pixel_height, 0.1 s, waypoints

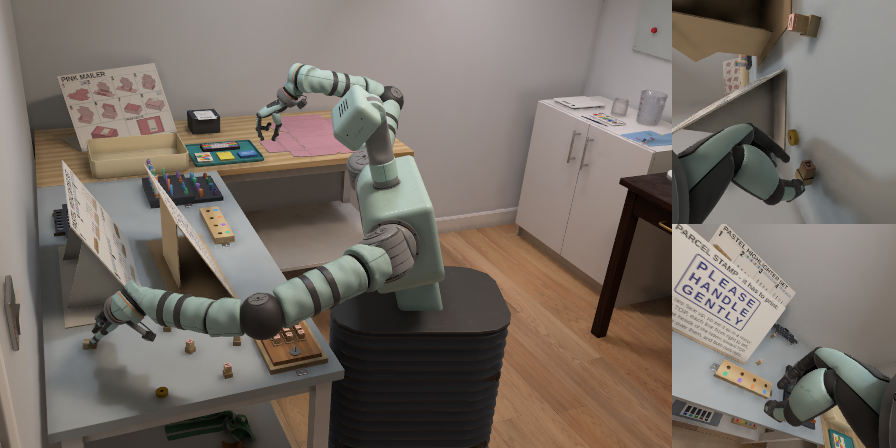R -164 666 1905, 0 100 0, -100 0 -4, 10, tips 13 23 104, 13 55 105, 5 36 62. L -496 935 1277, -63 77 -12, 18 0 -98, 16, tips 12 -20 104, 13 -60 106, 5 -37 62. Base. Camera 970, 2 44 90, 100 -5 0

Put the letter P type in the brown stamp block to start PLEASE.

R267136303500501499501t500500500i500500500m500500500 L094336027500500500501t500500500i500500500m500500499 B500500500
